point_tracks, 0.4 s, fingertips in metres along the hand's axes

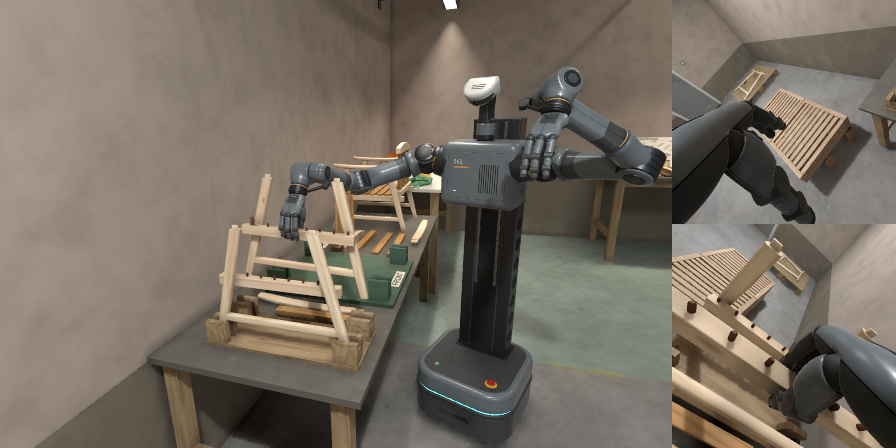R -130 37 1322, 3 96 26, -34 26 -90, 19, tips 17 27 124, 25 63 125, 6 63 124, -14 63 121. L 485 -133 964, 4 96 28, 63 -24 74, 96, tips 17 13 122, 29 -106 123, 6 -107 125, -18 -107 121. Base. Camera 703, -4 -96 -27
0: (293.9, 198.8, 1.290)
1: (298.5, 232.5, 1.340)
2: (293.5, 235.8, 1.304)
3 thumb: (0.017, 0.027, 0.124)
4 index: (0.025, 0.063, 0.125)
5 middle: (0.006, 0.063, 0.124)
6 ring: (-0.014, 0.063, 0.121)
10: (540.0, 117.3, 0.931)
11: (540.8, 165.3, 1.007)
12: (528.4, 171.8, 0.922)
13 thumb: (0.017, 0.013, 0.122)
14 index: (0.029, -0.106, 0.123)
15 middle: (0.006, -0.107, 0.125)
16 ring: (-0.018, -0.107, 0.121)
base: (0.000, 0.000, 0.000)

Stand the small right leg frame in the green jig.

0: (306.6, 189.6, 1.376)
1: (309.6, 222.0, 1.420)
2: (306.8, 223.9, 1.398)
3 thumb: (0.023, 0.074, 0.099)
4 index: (0.023, 0.035, 0.112)
5 middle: (0.006, 0.050, 0.119)
6 ring: (-0.013, 0.056, 0.118)
10: (540.5, 117.1, 0.932)
11: (541.3, 165.2, 1.008)
12: (528.9, 171.6, 0.922)
